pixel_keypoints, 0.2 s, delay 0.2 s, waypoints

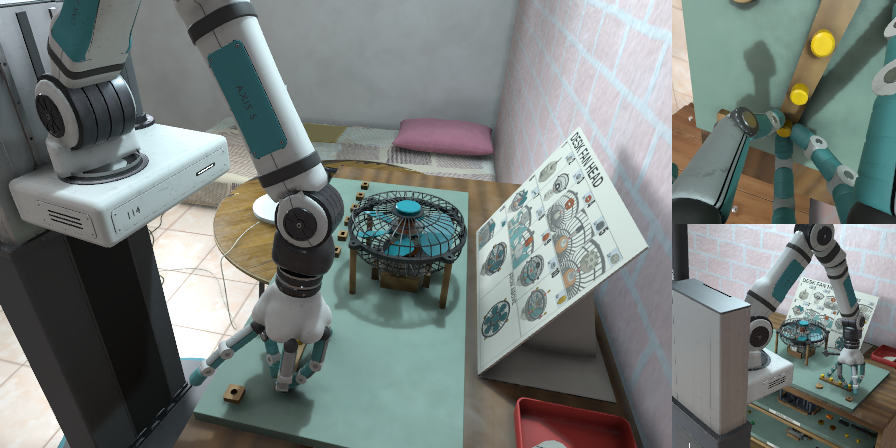R -76 214 660, -18 90 40, 64 41 -65, 10, tips 0 -12 148, 110 -35 132, 8 11 147, -8 10 147, -112 -37 129. Base. Camera 567, 0 -85 -52

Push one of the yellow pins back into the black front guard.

R461594495445694491453707501t500511494i501500500m495492496r505493496l500500500 B500500500
